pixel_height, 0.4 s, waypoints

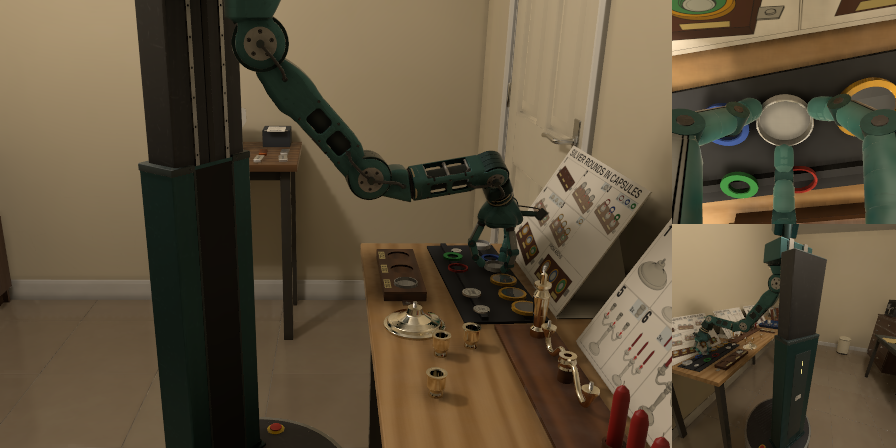R 373 571 1430, 0 100 -1, -62 -1 -79, 46, tips 0 -30 152, 27 16 152, -27 16 152. Base. Camera 602, 0 32 95, 100 0 0

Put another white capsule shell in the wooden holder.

R487252054500498500485t500508497i489494496m510494496 B500500500
